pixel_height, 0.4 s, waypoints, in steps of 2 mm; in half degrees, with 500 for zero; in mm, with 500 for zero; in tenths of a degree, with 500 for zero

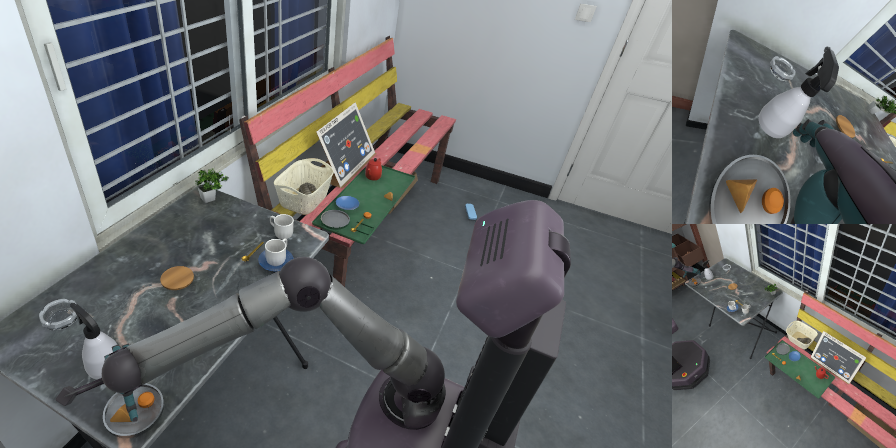R -402 941 571, -1 100 0, -55 0 84, 96, tips 15 -33 110, 21 126 110, 4 127 111, -12 127 107, -30 122 87. Base. Camera 1771, 4 62 79, 100 -7 0

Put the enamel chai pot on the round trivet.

R113359470500500500500t500500501i500500500m500501500r500501500l499500500 B500500500
